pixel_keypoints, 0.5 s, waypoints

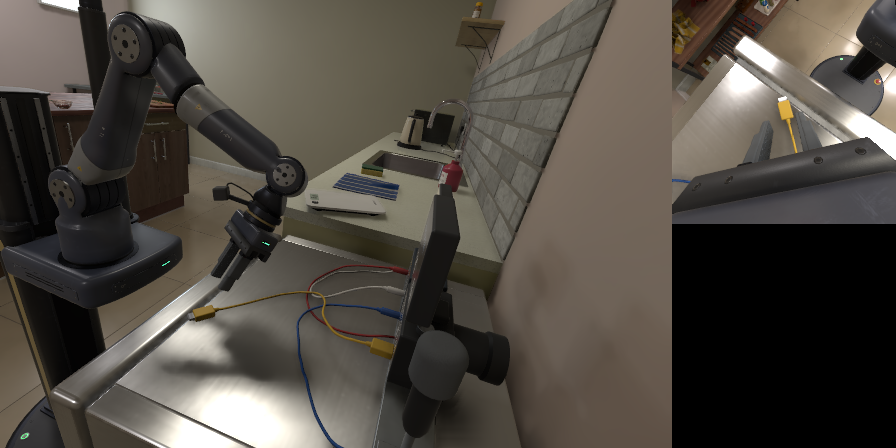R -212 100 576, -55 83 2, -58 -40 71, 35. Base. Camera 1386, 15 -91 -40

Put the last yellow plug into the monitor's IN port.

R404544510374636511366610510 B500500500
